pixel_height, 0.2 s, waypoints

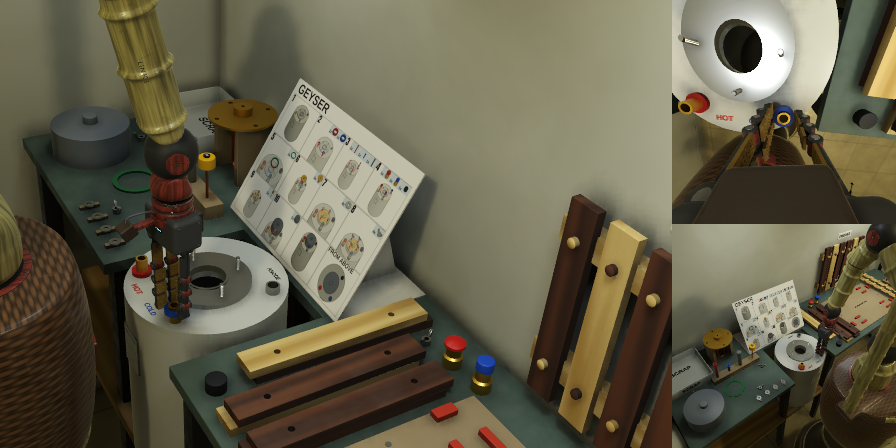R -200 926 1191, 0 100 0, 65 0 -76, 33. Base. Camera 986, 4 54 84, 100 -7 0

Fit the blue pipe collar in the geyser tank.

R174306047500500500497 B500500500
